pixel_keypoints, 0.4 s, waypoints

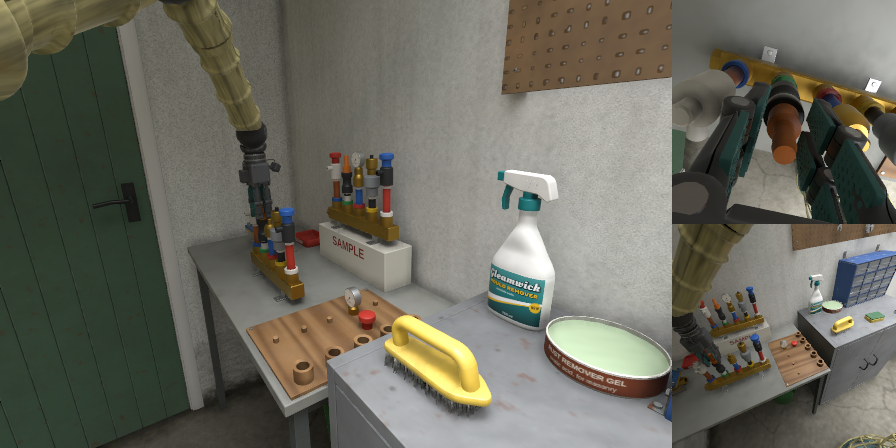R -227 -38 1041, 6 96 29, 52 22 -83, 34. Camera 449, -4 -96 -28

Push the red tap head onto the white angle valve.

R420415496422472492427476500
